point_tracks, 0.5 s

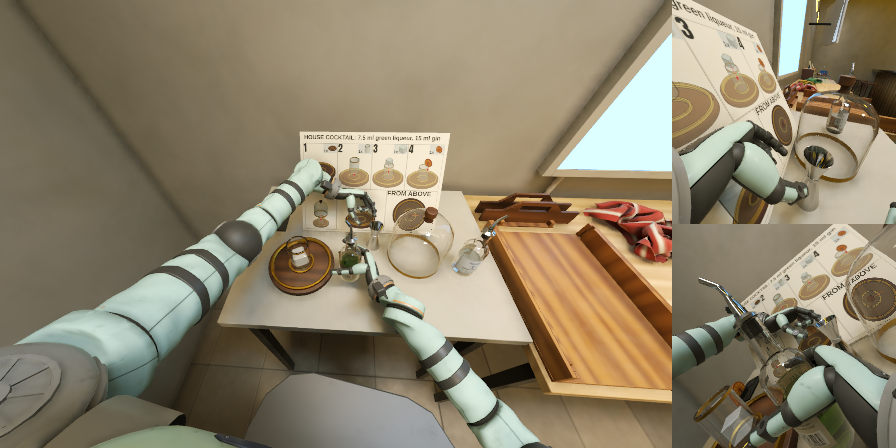R 11 84 583, -93 -15 34, 34 -70 62, 69, tips 13 -9 104, 18 88 105, 4 57 105. L 89 -18 654, 43 90 5, -84 42 -35, 27, tips 13 -12 105, 12 -66 105, 5 -37 62. Base. Head 13 43. Camera 564, -2 -67 -74
0: (385.7, 265.4, 0.543)
1: (333.4, 269.6, 0.556)
2: (344.8, 242.4, 0.611)
3: (0.013, -0.009, 0.104)
4: (0.018, 0.088, 0.105)
5: (0.004, 0.057, 0.105)
10: (347.8, 179.4, 0.648)
11: (359.1, 220.1, 0.646)
12: (371.8, 213.4, 0.662)
13: (0.013, -0.012, 0.105)
14: (0.012, -0.066, 0.105)
15: (0.005, -0.037, 0.062)
base: (0.000, 0.000, 0.000)
head: (0.218, 0.751)

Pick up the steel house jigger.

0: (385.6, 265.5, 0.543)
1: (334.7, 266.5, 0.562)
2: (343.6, 245.1, 0.605)
3: (0.013, 0.010, 0.106)
4: (0.017, 0.078, 0.107)
5: (0.004, 0.048, 0.103)
14: (0.013, -0.066, 0.105)
head: (0.217, 0.750)
